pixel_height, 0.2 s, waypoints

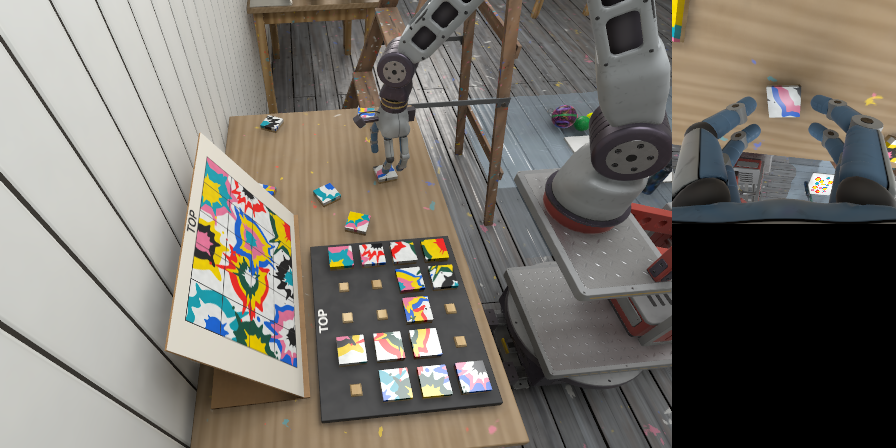R 121 681 759, -1 100 0, -27 0 96, 60, tips 18 -38 147, 18 38 146, -18 38 147, -18 -38 147. Camera 746, -1 78 63, 100 1 0

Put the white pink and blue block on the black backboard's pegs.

R386158058500500500501t500500500i500501500m500500500r500500500
